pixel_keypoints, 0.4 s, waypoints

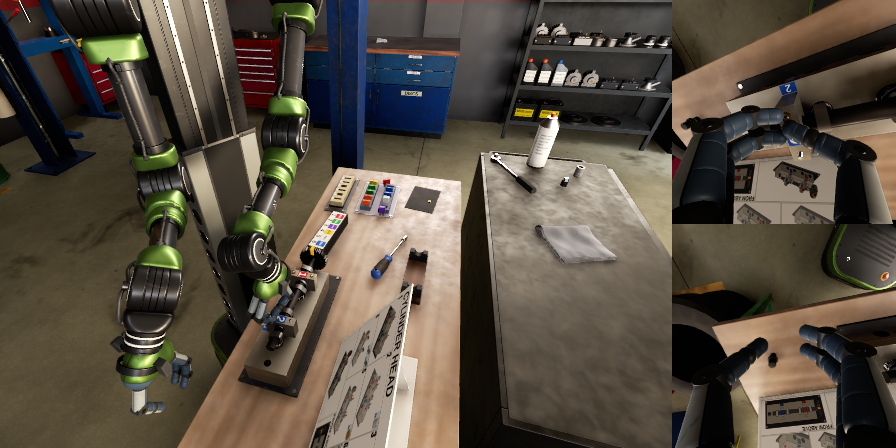R -321 324 664, 3 78 62, 38 -59 72, 35, tips 0 -27 146, 12 25 147, -12 25 147. L -153 224 820, -10 86 50, 64 -33 69, 0, tips 0 7 128, 12 -9 132, -12 -4 129. Base. Camera 1599, -2 -79 -62

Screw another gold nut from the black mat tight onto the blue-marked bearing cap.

R310699500322771497344728503t500500500i500500500m500500500 L434590480436640492429637509t500493496i500509495m500502499 B500500500
